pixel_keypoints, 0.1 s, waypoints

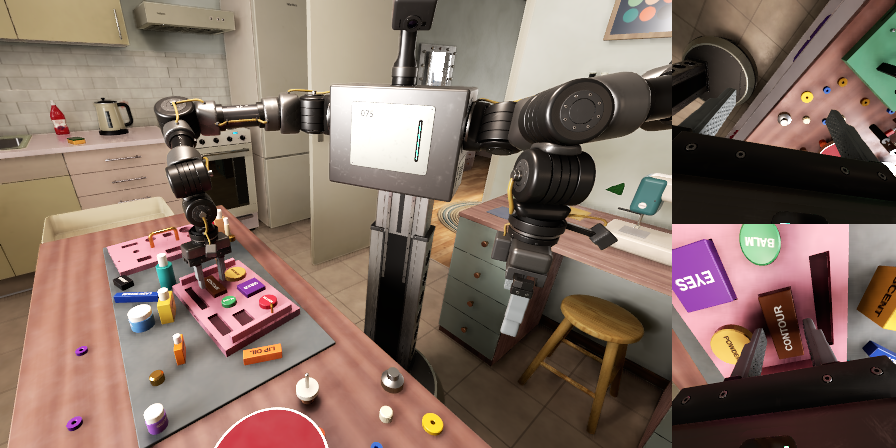R -336 150 872, -2 90 43, -73 28 -63, 45. L 280 126 514, -1 90 43, -46 38 -80, 110. Base. Camera 1413, 2 -90 -43

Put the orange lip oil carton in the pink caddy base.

R372516455398566473359589441 L693518498672656499674585499 B500500500
